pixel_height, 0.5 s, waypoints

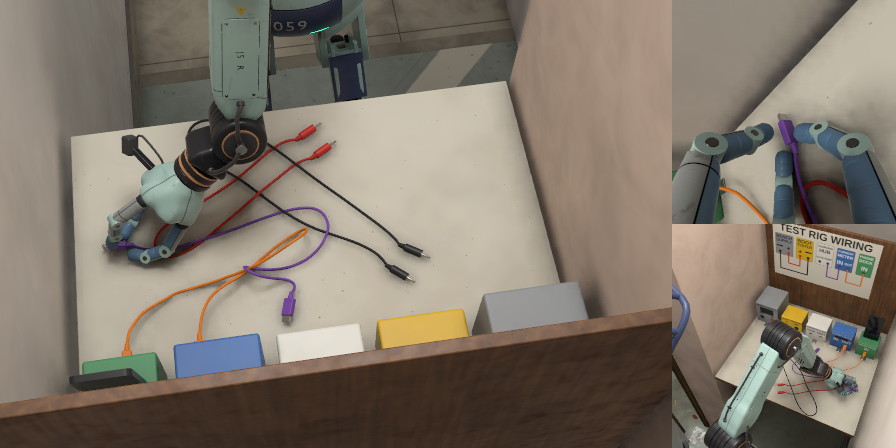R -309 1306 624, -68 64 -36, 57 77 29, 24, tips 0 -20 147, 17 10 146, -17 10 147. Base. Camera 1328, -1 90 45, 100 1 0

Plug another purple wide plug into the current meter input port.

R126242016500500500490t500505500i496497500m504498499 B500500500
